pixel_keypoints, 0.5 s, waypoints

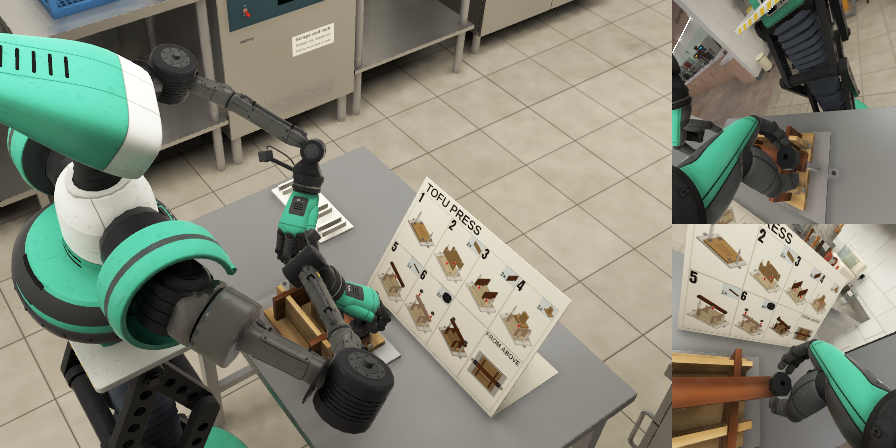R 45 199 1580, -1 71 70, 100 -4 6, 43, tips 15 18 124, 24 76 126, 6 77 126, -10 42 57, -22 41 52. L -95 53 1727, -1 71 71, 31 -67 67, 43, tips 15 -18 124, 23 -76 126, 7 -77 126, -10 -41 58, -22 -41 52. Base. Camera 1409, 1 -71 -70

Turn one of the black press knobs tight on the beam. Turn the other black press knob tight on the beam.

R523590498512668486529632511t500498500i500501500m500500500r500499506l501499505 L453476500445521499463550500t500502500i500500500m499501500r500501506l501501506 B500500500
